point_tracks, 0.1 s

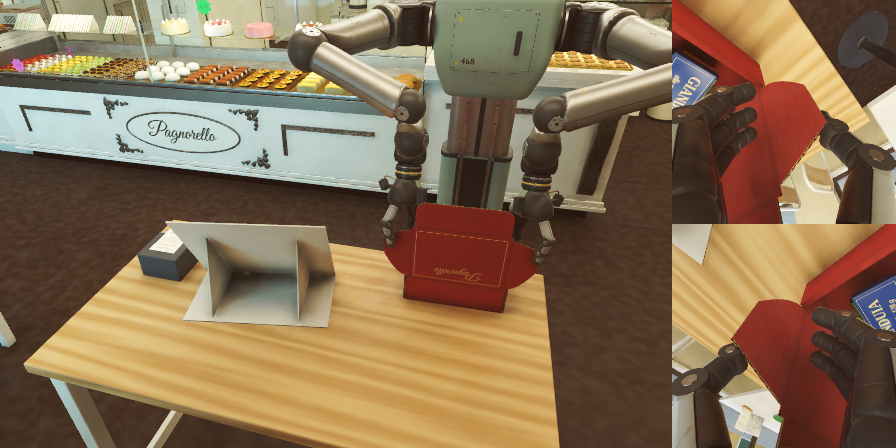R 157 35 1143, -6 96 26, 79 -12 60, 51, tips 0 -35 144, 23 33 147, 0 33 147, -23 33 146. L 427 66 1082, -4 96 26, 43 26 -86, 50, tips 0 35 145, 23 -33 147, 0 -33 146, -23 -33 146. Base. Camera 1642, -3 -83 -55
0: (405.7, 188.0, 1.112)
1: (390.2, 239.6, 1.122)
2: (411.3, 235.5, 1.165)
3: (0.000, -0.035, 0.144)
4: (0.023, 0.033, 0.147)
5: (0.000, 0.033, 0.147)
6: (-0.023, 0.033, 0.146)
10: (532.6, 200.1, 1.050)
11: (536.8, 257.0, 1.052)
12: (512.9, 247.5, 1.112)
13: (0.000, 0.035, 0.145)
14: (0.023, -0.033, 0.147)
15: (0.000, -0.033, 0.146)
16: (-0.023, -0.033, 0.146)
base: (0.000, 0.000, 0.000)

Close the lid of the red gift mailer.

0: (410.7, 186.7, 1.112)
1: (393.3, 237.6, 1.127)
2: (418.1, 235.3, 1.158)
5: (0.000, 0.033, 0.146)
6: (-0.023, 0.032, 0.146)
10: (527.0, 197.8, 1.055)
11: (533.3, 254.1, 1.059)
12: (505.3, 245.6, 1.112)
